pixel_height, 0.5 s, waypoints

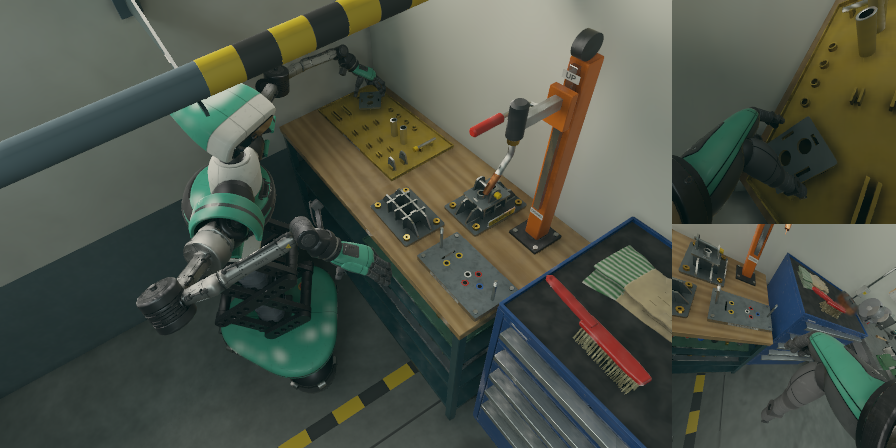R -76 939 631, 0 100 0, 100 0 -1, 96, tips 15 -12 123, 21 106 124, 4 106 125, -13 107 122, -28 104 102. L -31 1164 1704, -1 100 0, -100 -1 9, 96, tips 15 12 123, 24 -106 124, 7 -107 126, -10 -40 66, -21 -39 60. Base. Camera 1217, -11 76 64, 99 15 0

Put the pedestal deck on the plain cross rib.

R361273278 L369098024501500500500t500499500i500500500m499500499r500500500l500499500 B500500500
